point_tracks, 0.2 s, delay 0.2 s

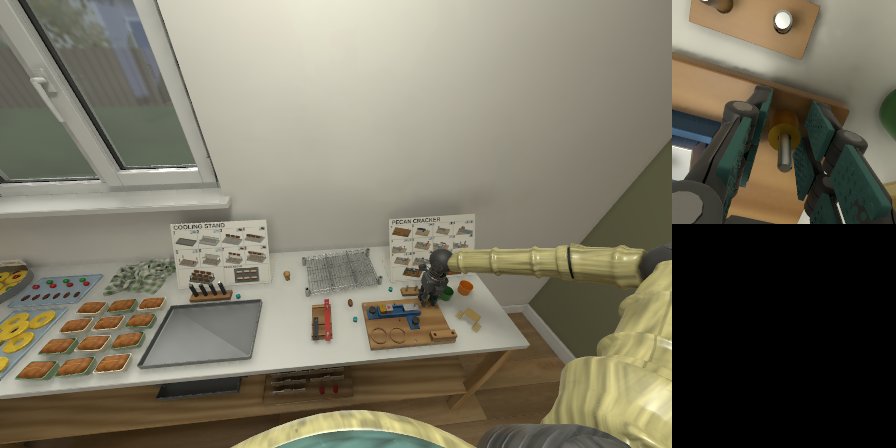R 384 317 944, 1 80 59, 100 -6 7, 29. Base. Camera 861, 0 -80 -60
0: (433.4, 279.6, 0.872)
1: (420.5, 298.7, 0.942)
2: (431.7, 297.7, 0.946)
base: (0.000, 0.000, 0.000)

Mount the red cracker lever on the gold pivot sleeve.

0: (436.2, 272.4, 0.848)
1: (421.0, 292.7, 0.917)
2: (436.0, 291.5, 0.921)
